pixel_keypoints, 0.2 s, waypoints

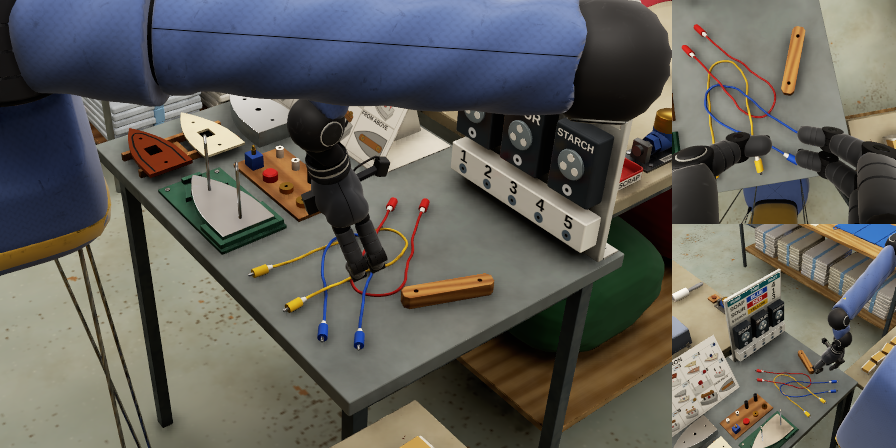R 30 47 1427, 22 69 69, 37 60 -71, 28, tips 0 -26 159, 15 25 160, -15 25 160. Camera 1827, 0 -81 -59

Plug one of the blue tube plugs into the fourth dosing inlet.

R506479507509561499527581502t500499500i500499500m500499500
